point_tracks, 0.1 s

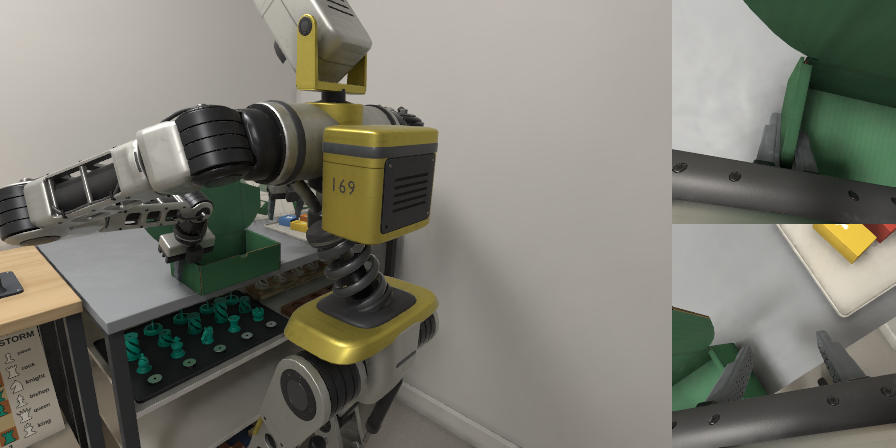R -150 -30 1116, -20 75 63, 90 -10 42, 71. L -373 119 928, -34 76 55, 69 -19 70, 9. Base. Camera 1217, 3 -96 -29
0: (288.9, 178.8, 1.041)
1: (268.4, 214.2, 1.097)
2: (298.3, 211.4, 1.135)
10: (187.8, 235.2, 0.863)
11: (186.9, 270.4, 0.939)
12: (175.4, 273.8, 0.918)
base: (0.000, 0.000, 0.000)

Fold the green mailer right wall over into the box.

0: (295.1, 176.4, 1.099)
1: (279.3, 208.9, 1.171)
2: (309.2, 208.6, 1.184)
10: (183.4, 231.9, 0.880)
11: (181.2, 267.1, 0.953)
12: (173.3, 269.4, 0.939)
